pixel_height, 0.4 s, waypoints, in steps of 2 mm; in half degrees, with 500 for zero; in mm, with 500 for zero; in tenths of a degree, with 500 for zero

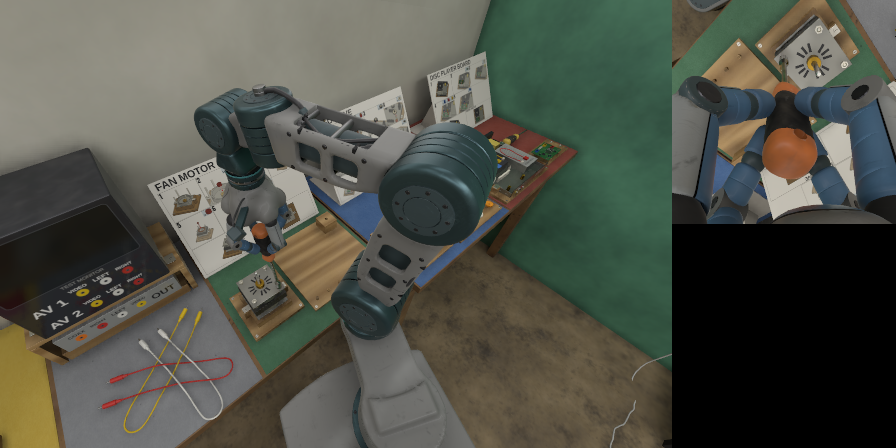R -144 473 377, 0 100 0, -68 0 73, 28, tips 0 -23 157, 25 0 158, 0 24 157, -19 0 157. Base. Camera 1562, 0 75 66, 100 0 0

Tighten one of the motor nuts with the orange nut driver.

R265239544500604500485t500509496i483500492m500486494r514500493
